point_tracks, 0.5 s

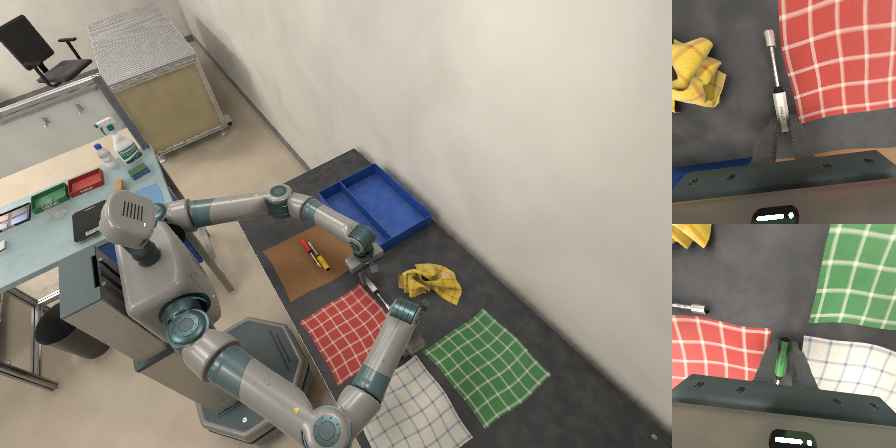R 217 401 1113, 14 63 76, 51 62 -60, 21. L 116 207 1287, 14 63 77, -86 46 -23, 21. Base. Camera 1150, -13 -63 -77
0: (403.0, 333.2, 1.021)
1: (398.6, 342.4, 1.125)
2: (406.5, 353.0, 1.100)
10: (363.9, 261.2, 1.195)
11: (361.6, 281.4, 1.283)
12: (370.8, 275.9, 1.292)
base: (0.000, 0.000, 0.000)

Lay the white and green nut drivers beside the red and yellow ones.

0: (397.1, 322.8, 0.995)
1: (395.7, 335.5, 1.093)
2: (398.5, 341.3, 1.080)
10: (357.2, 250.2, 1.171)
11: (357.6, 270.2, 1.261)
12: (362.2, 267.5, 1.266)
